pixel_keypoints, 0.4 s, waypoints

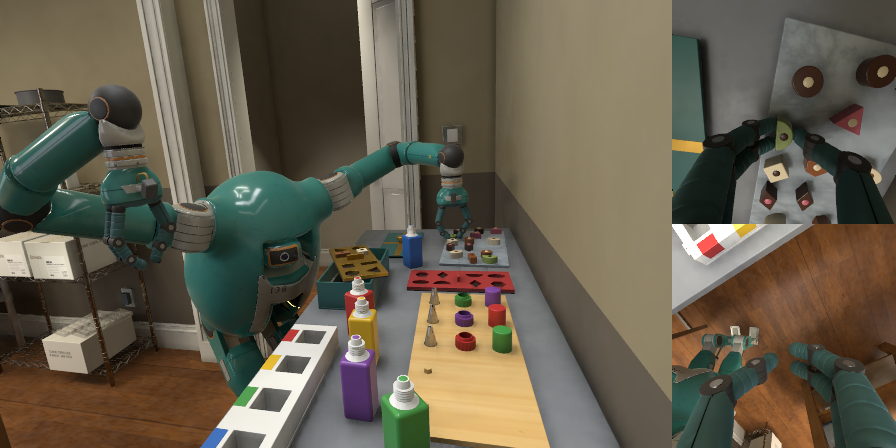R -311 54 662, 9 97 23, -65 23 -72, 12, tips 0 -15 145, 12 14 146, -12 14 147. L 358 31 1232, 9 97 23, 98 -4 -20, 17, tips 0 18 145, 12 -15 147, -12 -16 147. Base. Camera 378, -9 -97 -23

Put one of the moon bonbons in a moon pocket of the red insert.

R296440501319545498303551504t500500500i500500500m500500500 L614450496619508498612508495t500496498i500504498m500504498 B500500500
